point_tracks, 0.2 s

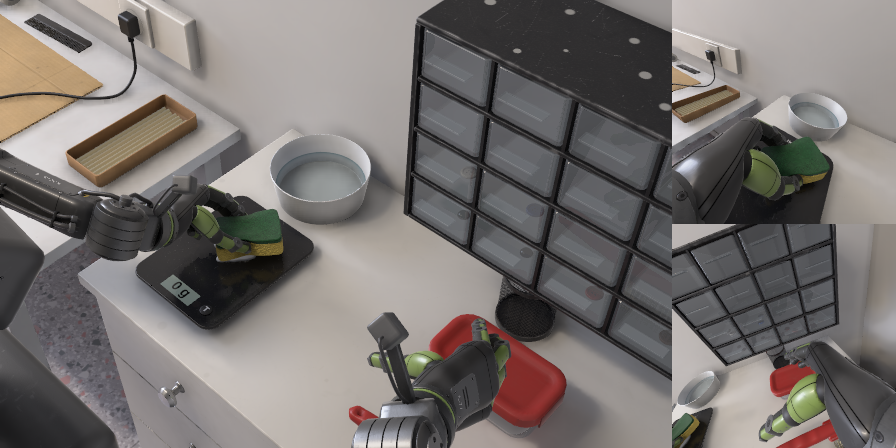R 100 128 975, -25 -14 96, 95 -23 21, 96, tips 15 -12 123, 21 106 124, 4 106 125, -13 107 122, -28 104 102. L -139 12 1334, 70 45 56, 10 71 -70, 39, tips 20 -18 125, 21 -73 126, 4 -72 126, -10 -40 66, -21 -39 59. Camera 1017, -1 -70 -72
0: (474.2, 379.4, 0.860)
1: (378.0, 359.1, 0.963)
2: (480.4, 330.8, 0.987)
3: (0.015, -0.012, 0.123)
4: (0.021, 0.106, 0.124)
5: (0.004, 0.106, 0.125)
6: (-0.013, 0.107, 0.122)
7: (-0.028, 0.104, 0.102)
10: (172.4, 192.6, 1.267)
11: (239.1, 246.3, 1.314)
12: (237.8, 216.8, 1.355)
13: (0.020, -0.018, 0.125)
14: (0.021, -0.073, 0.126)
15: (0.004, -0.072, 0.126)
16: (-0.010, -0.040, 0.066)
17: (-0.021, -0.039, 0.059)

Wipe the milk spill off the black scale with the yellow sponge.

0: (474.2, 379.6, 0.860)
1: (378.1, 359.2, 0.963)
2: (480.4, 330.8, 0.987)
10: (174.2, 199.7, 1.275)
11: (240.4, 249.1, 1.327)
12: (239.2, 226.8, 1.358)
13: (0.019, -0.025, 0.125)
14: (0.021, -0.068, 0.125)
15: (0.004, -0.068, 0.125)
